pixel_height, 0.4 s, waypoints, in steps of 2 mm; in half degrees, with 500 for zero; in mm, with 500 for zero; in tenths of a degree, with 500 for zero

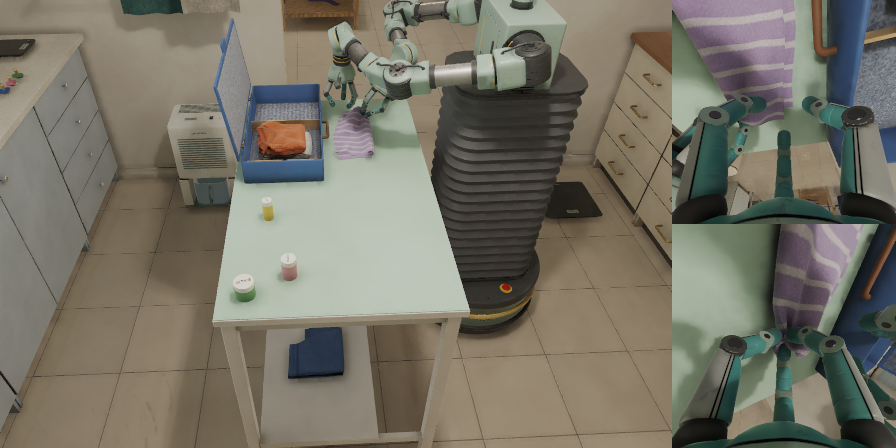R 102 983 1732, -55 82 -16, -82 -50 26, 6, tips 0 -11 146, 11 5 147, -8 4 147. L 15 927 1705, 0 100 6, -94 2 -34, 48, tips 0 32 147, 27 -16 147, -28 -16 147. Base. Camera 1855, 0 66 75, 100 1 0

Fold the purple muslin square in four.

R365110436499500507494t500507497i489495494m511493493 L340102457497505501499t500500500i500500500m500500500 B499500500
